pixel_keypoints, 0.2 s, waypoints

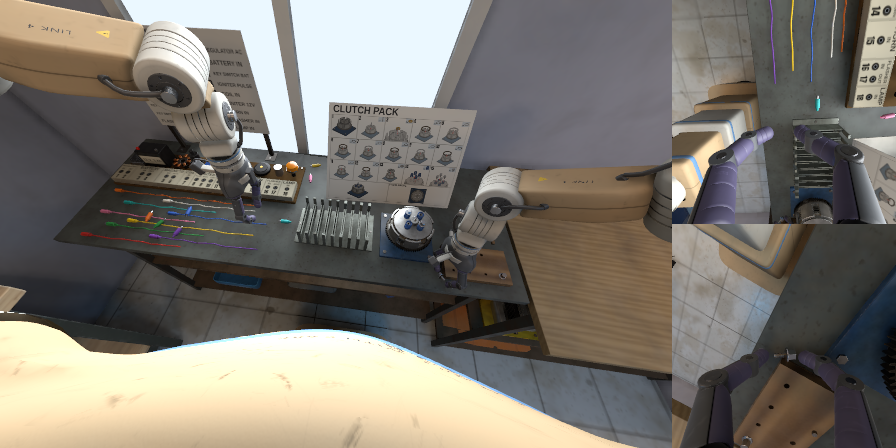R 301 145 627, 4 64 76, -31 -72 62, 34, tips 0 -26 146, 0 25 146. L -196 -34 537, 0 54 84, 14 -84 53, 23, tips 0 20 146, 0 -20 147. Base. Head 8 57. Camera 1427, 0 -54 -84

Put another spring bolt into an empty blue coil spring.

R622540500610584509602566492t500510500i500493500 L399423501420469497415487504t500500500i500500500 B500500500 E503500
